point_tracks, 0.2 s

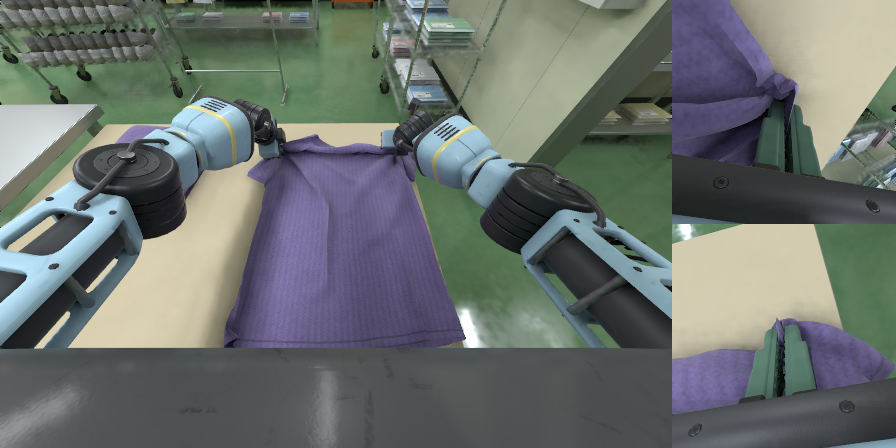R 186 -258 742, 0 -20 98, 100 -1 0, 5. L -183 -241 733, 6 0 100, -13 -99 1, 3. Base. Head 0 55. Camera 1288, 0 -57 -82
0: (403.1, 137.2, 0.624)
1: (388.4, 143.4, 0.742)
2: (396.0, 143.4, 0.742)
10: (264.2, 133.3, 0.614)
11: (277.5, 144.5, 0.733)
12: (278.4, 151.4, 0.733)
base: (0.000, 0.000, 0.000)
head: (0.000, 0.961)

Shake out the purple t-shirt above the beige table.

0: (403.1, 137.3, 0.625)
1: (389.0, 143.5, 0.743)
2: (395.1, 143.5, 0.743)
10: (264.2, 133.3, 0.614)
11: (277.6, 144.8, 0.734)
12: (278.4, 151.0, 0.734)
